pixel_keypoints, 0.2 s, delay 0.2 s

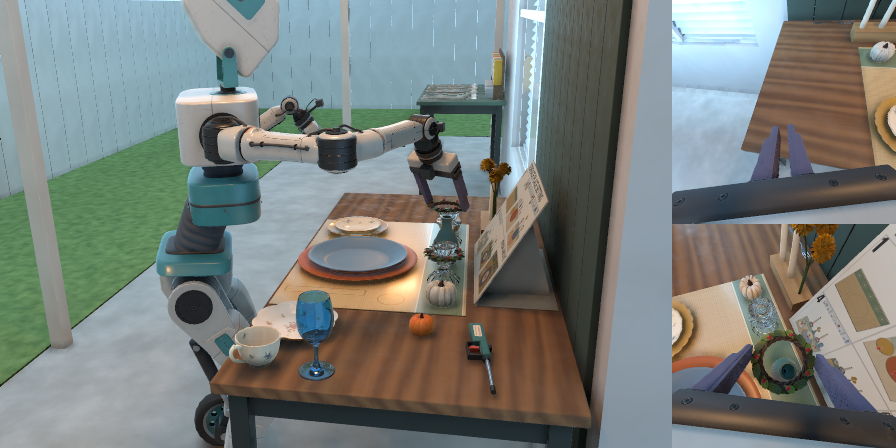R 302 -59 1819, 34 70 62, 76 18 -62, 104. L 12 -238 2398, 67 68 29, 9 31 -95, 13. Base. Camera 679, -3 -95 -31

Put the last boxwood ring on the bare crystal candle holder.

R605414549594457544632464557 L480364500503401500502398500 B500500500
